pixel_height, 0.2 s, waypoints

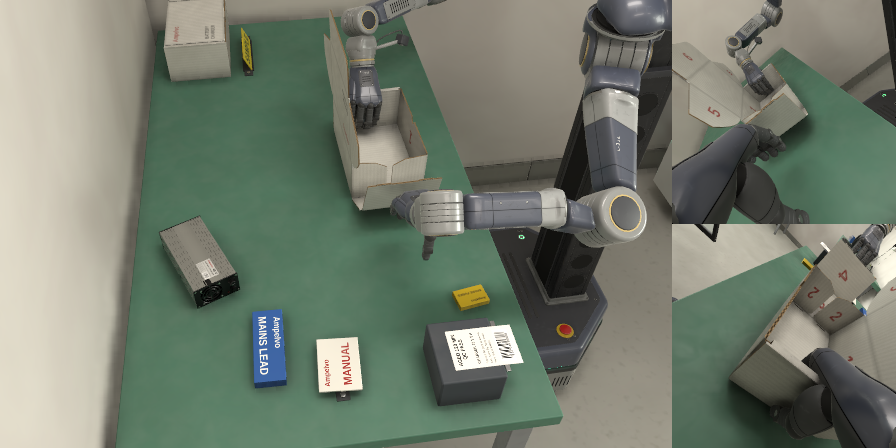R 70 999 1298, -4 100 5, 17 5 -98, 4, tips 16 33 124, 20 52 124, 4 53 124, -13 52 122, -28 52 109. L 149 916 846, -1 99 11, 15 11 -98, 79, tips 15 1 124, 21 -94 125, 4 -94 125, -13 -95 122, -28 -94 107. Base. Camera 1019, -1 72 69, 100 1 0

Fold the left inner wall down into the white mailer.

R369125006501501495496t502521492i500492497m500496498r501495499l501499500 L414222099499500500501t500501500i500500500m500500500r500500499l500499500 B500500500
